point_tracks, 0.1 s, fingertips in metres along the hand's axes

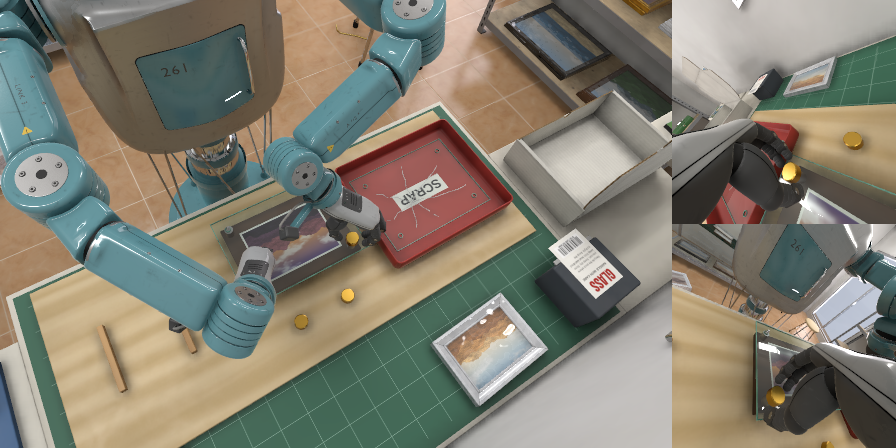R -132 106 725, -6 44 89, 11 -89 45, 35, tips 15 22 124, 24 71 125, 6 72 126. L 30 23 778, -6 44 89, -100 -6 -4, 34, tips 15 -22 124, 23 -72 125, 6 -71 125. Base. Camera 768, 6 -45 -89
0: (249.6, 259.1, 0.618)
1: (254.8, 300.4, 0.713)
2: (260.8, 270.0, 0.737)
3 thumb: (0.015, 0.022, 0.124)
4 index: (0.024, 0.071, 0.125)
5 middle: (0.006, 0.072, 0.126)
10: (358.8, 204.0, 0.671)
11: (336.7, 234.9, 0.777)
12: (366.2, 236.6, 0.779)
13 thumb: (0.015, -0.022, 0.124)
14 index: (0.023, -0.072, 0.125)
15 middle: (0.006, -0.071, 0.125)
base: (0.000, 0.000, 0.000)

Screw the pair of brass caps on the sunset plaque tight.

0: (249.8, 259.1, 0.617)
1: (255.0, 300.3, 0.713)
2: (260.9, 270.3, 0.737)
3 thumb: (0.015, 0.023, 0.124)
5 middle: (0.006, 0.071, 0.125)
10: (358.9, 203.9, 0.671)
11: (336.9, 234.8, 0.777)
12: (366.2, 236.5, 0.779)
13 thumb: (0.014, -0.023, 0.124)
15 middle: (0.006, -0.070, 0.125)
